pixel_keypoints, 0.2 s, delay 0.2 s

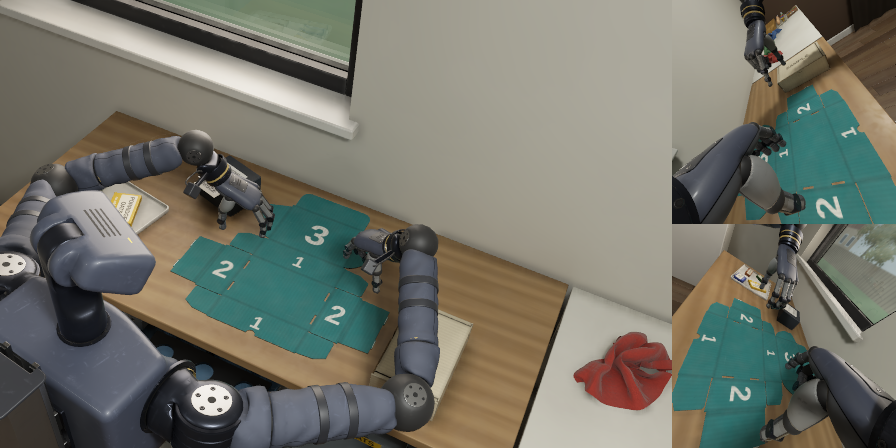R 54 99 1634, -14 64 75, -60 -66 46, 61, tips 15 -5 125, 15 99 125, 6 43 74, -10 40 66, -21 39 59. L -206 9 1702, -10 71 70, -99 -16 3, 74, tips 15 -2 125, 21 -92 126, 4 -91 125, -12 -92 122, -28 -94 108. Base. Camera 2160, 8 -71 -70

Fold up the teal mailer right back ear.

R535515499538591498513547500t499500500i500501500m500501500r500500500l500500500 L408446500385499500429510500t500500500i500500500m500500500r500500500l501500500 B500500515
